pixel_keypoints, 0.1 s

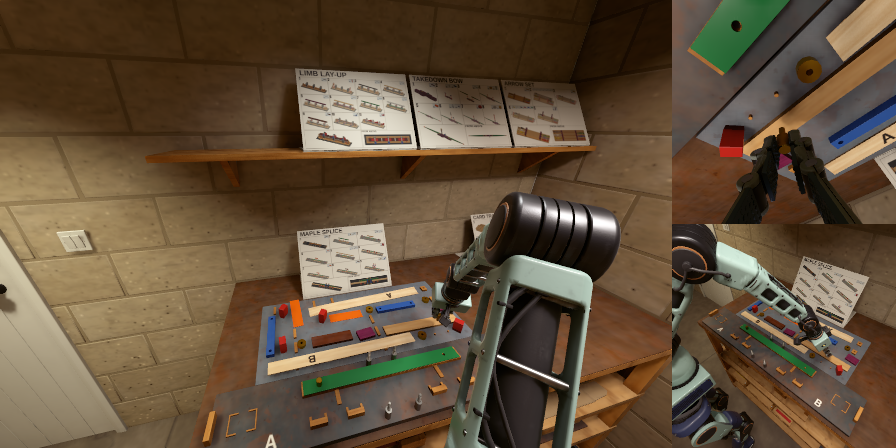R 364 316 787, 14 63 76, -96 -11 27, 14. Base. Camera 691, 0 -92 -39

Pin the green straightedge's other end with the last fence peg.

R615631429610651438602649435 B500500500
